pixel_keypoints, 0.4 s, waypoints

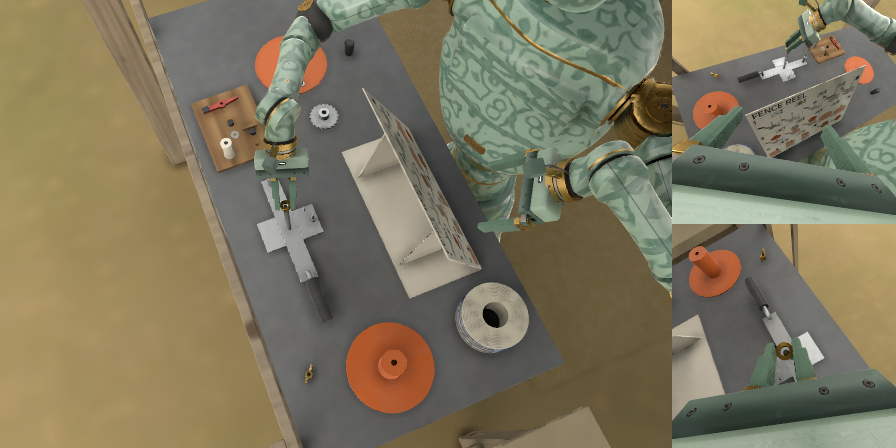R -112 -45 1210, 2 86 51, -100 6 -5, 23. L 272 -50 961, -64 12 76, 25 -90 35, 110. Base. Camera 1276, 2 -36 -93

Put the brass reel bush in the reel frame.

R445397508453471507444472508 L718438500659408500648506500
